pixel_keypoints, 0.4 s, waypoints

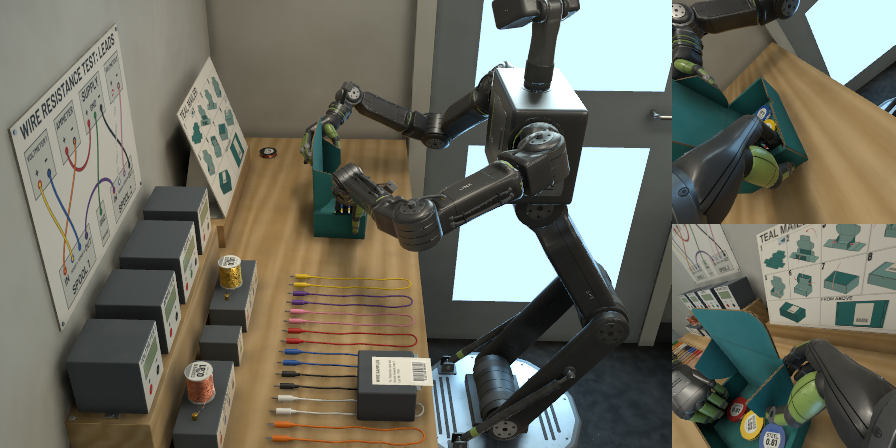R -39 -184 2028, 13 94 -33, -99 9 -13, 53, tips 15 5 124, 21 73 125, 5 72 125, -13 72 122, -28 88 109. L 52 7 1922, -1 85 53, -9 52 -85, 4, tips 15 -35 124, 18 -53 125, 5 -54 124, -12 -54 121, -28 -54 110. Base. Camera 1051, 0 -85 -53

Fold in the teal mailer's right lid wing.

R480327520496381520474384521t500511500i500499500m500500500r500501500l500487500 L519449502518510504519506500t504471487i502515493m500506497r501503499l501503499 B500500500
